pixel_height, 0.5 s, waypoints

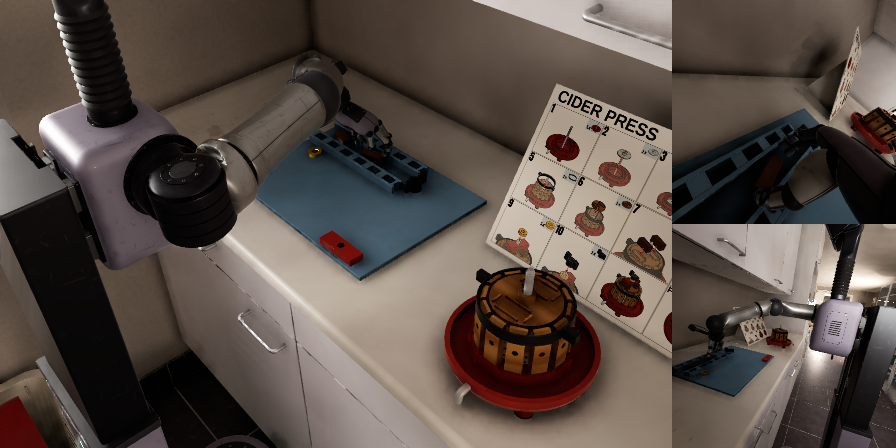R 19 817 1266, 15 97 21, 82 0 -57, 55, tips 12 5 105, 20 73 105, 5 73 105, -9 34 55. Base. Camera 868, -4 63 78, 100 7 0

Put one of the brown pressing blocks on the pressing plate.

R371154028501499500478t500504500i500495500m500495500r500500499 B500500500
